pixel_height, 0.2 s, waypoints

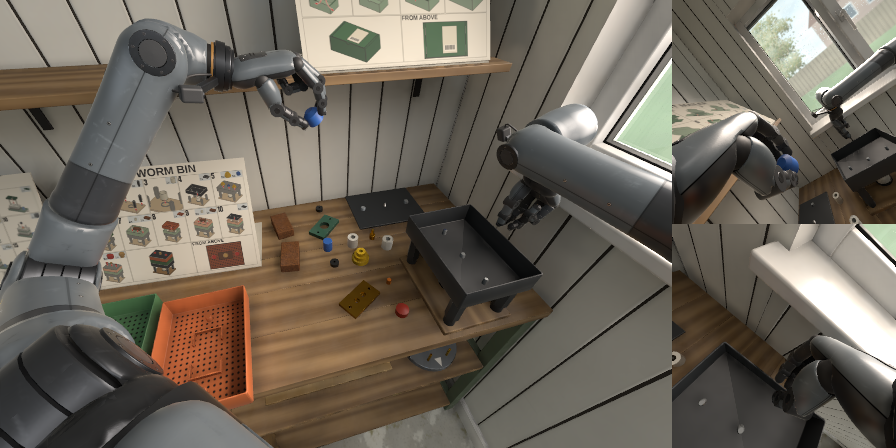R 379 403 458, -35 93 -8, 88 35 30, 10, tips 17 32 123, 25 59 125, 6 59 124, -13 42 58. L -43 175 481, 55 82 19, -77 58 -28, 21, tips 17 -26 123, 25 -63 124, 6 -63 124, -14 -43 57. Base. Head 30 42. Camera 615, 0 67 74, 100 0 0

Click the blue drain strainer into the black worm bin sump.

R500208255499485518514t500494501i501509500m500507501r500499506 L310112440500500500485t503471489i499516494m500514494r500500500 B500500500
